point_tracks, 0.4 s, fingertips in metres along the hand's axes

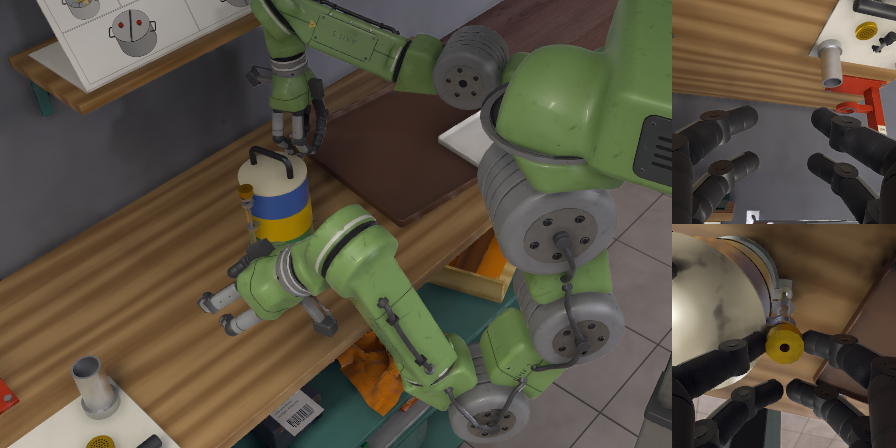R -54 -138 1370, 13 76 64, 44 -62 65, 20, tips 19 -17 145, 18 19 146, -18 9 142, -18 -9 142. L -131 90 991, -58 25 77, -54 59 -60, 35, tips 18 26 147, 18 -26 146, -18 -26 146, -18 26 146. Base. Camera 997, -6 -74 -67
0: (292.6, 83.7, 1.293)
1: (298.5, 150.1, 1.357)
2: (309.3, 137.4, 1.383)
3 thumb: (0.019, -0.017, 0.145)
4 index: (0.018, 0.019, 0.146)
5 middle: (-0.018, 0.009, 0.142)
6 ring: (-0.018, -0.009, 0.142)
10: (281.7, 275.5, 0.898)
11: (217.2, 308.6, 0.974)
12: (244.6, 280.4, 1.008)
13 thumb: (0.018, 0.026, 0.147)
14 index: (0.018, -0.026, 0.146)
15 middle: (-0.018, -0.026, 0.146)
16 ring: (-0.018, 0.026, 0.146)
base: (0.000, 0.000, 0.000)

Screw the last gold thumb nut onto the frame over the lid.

0: (289.6, 85.2, 1.291)
1: (291.3, 148.8, 1.362)
2: (305.2, 145.2, 1.367)
3 thumb: (0.019, -0.010, 0.143)
4 index: (0.018, 0.007, 0.142)
5 middle: (-0.018, 0.008, 0.142)
6 ring: (-0.018, -0.008, 0.142)
10: (281.7, 275.5, 0.898)
11: (217.0, 308.8, 0.974)
12: (244.7, 280.4, 1.008)
14 index: (0.018, -0.026, 0.147)
15 middle: (-0.018, -0.026, 0.147)
16 ring: (-0.018, 0.026, 0.147)
